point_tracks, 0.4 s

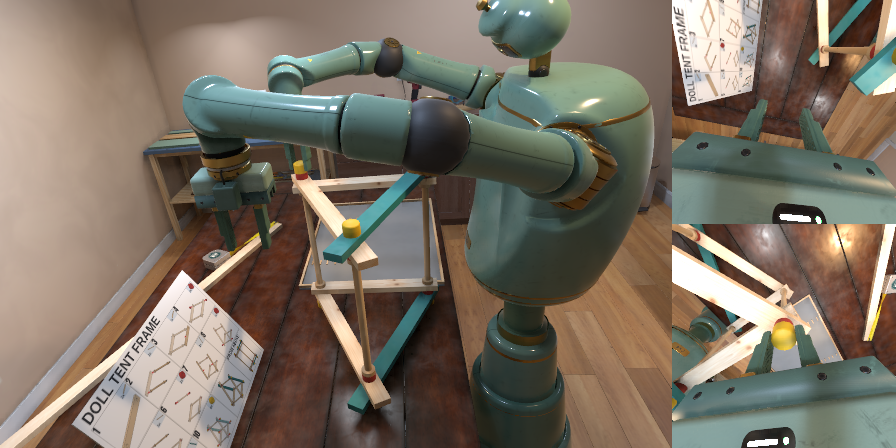R -88 -145 1087, 12 87 48, -89 -12 45, 31. L -138 27 702, 12 87 48, 99 -6 -14, 46. Base. Camera 825, -12 -87 -48
0: (290.8, 115.5, 1.029)
1: (308.0, 164.5, 1.076)
2: (290.3, 163.2, 1.098)
10: (229.4, 169.5, 0.644)
11: (267.7, 238.7, 0.697)
12: (227.5, 241.1, 0.706)
base: (0.000, 0.000, 0.000)

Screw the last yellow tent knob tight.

0: (290.9, 116.0, 1.029)
1: (301.2, 165.3, 1.079)
2: (297.3, 163.3, 1.095)
10: (229.3, 169.6, 0.644)
11: (267.8, 238.8, 0.697)
12: (227.5, 241.3, 0.706)
